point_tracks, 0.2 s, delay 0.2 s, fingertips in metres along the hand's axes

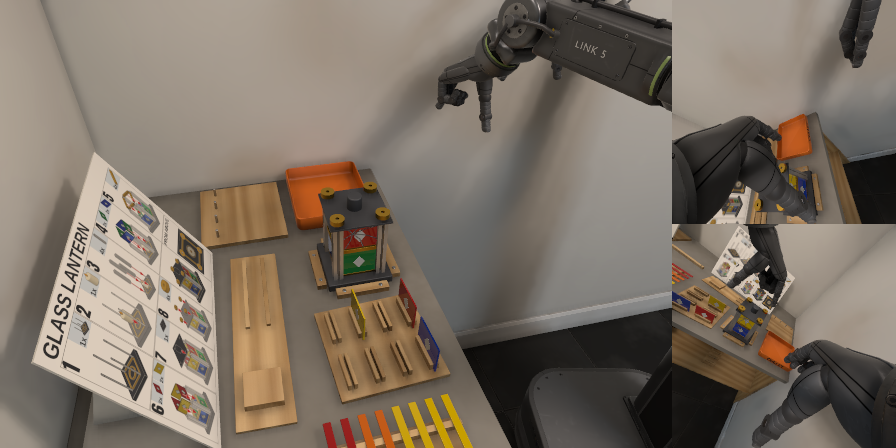R 351 -271 901, 1 77 63, -100 -1 2, 81, tips 13 -10 103, 18 89 104, 3 90 105, -11 90 102, -24 88 86. L 205 -178 809, 1 77 64, 61 50 -62, 61, tips 13 11 103, 13 -89 104, 5 -37 63, -8 -34 55, -18 -33 50. Base. Camera 695, -1 -77 -64
0: (546.1, 3.6, 0.825)
1: (556.6, 73.4, 0.900)
2: (500.8, 73.3, 0.902)
3 thumb: (0.013, -0.010, 0.103)
4 index: (0.018, 0.089, 0.104)
5 middle: (0.003, 0.090, 0.105)
6 ring: (-0.011, 0.090, 0.102)
7 little: (-0.024, 0.088, 0.086)
10: (473.2, 39.4, 0.733)
11: (480.3, 122.9, 0.784)
12: (442.4, 104.8, 0.834)
13 thumb: (0.013, 0.011, 0.103)
14 index: (0.013, -0.089, 0.104)
15 middle: (0.005, -0.037, 0.063)
16 ring: (-0.008, -0.034, 0.055)
17 little: (-0.018, -0.033, 0.050)
base: (0.000, 0.000, 0.000)

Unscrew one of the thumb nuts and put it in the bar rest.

0: (544.0, 5.0, 0.822)
1: (554.8, 74.7, 0.898)
2: (498.8, 74.7, 0.900)
10: (470.4, 41.7, 0.731)
11: (477.8, 125.1, 0.783)
12: (440.1, 106.9, 0.833)
13 thumb: (0.013, 0.010, 0.103)
15 middle: (0.005, -0.036, 0.063)
base: (0.067, 0.047, -0.091)
